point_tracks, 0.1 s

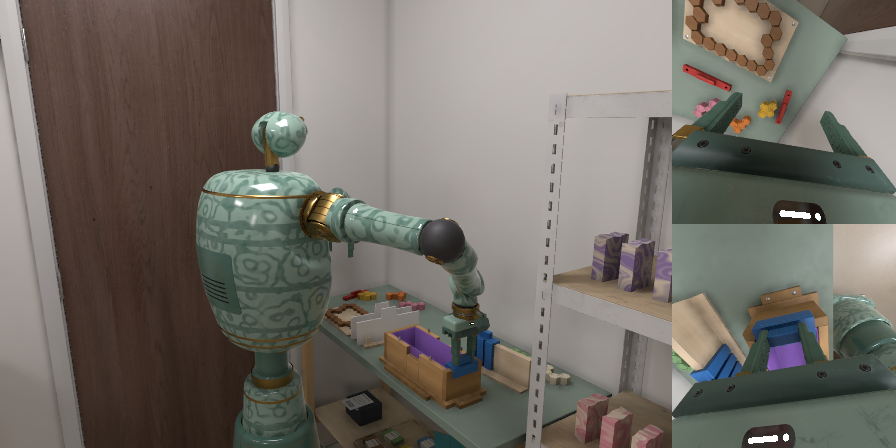R 335 353 1299, 2 98 22, -88 12 -47, 39. L 15 108 1947, 2 98 21, -68 -14 72, 110. Base. Camera 747, -2 -98 -21
0: (463.9, 314.4, 1.273)
1: (470.4, 354.2, 1.313)
2: (453.5, 359.8, 1.286)
10: (338.2, 220.6, 1.922)
11: (327.7, 247.4, 1.994)
12: (350.4, 253.4, 1.900)
base: (0.000, 0.000, 0.000)

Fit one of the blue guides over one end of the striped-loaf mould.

0: (464.1, 314.5, 1.273)
1: (472.4, 353.8, 1.317)
2: (451.7, 360.6, 1.283)
10: (338.2, 220.6, 1.921)
11: (327.7, 247.4, 1.993)
12: (350.4, 253.4, 1.900)
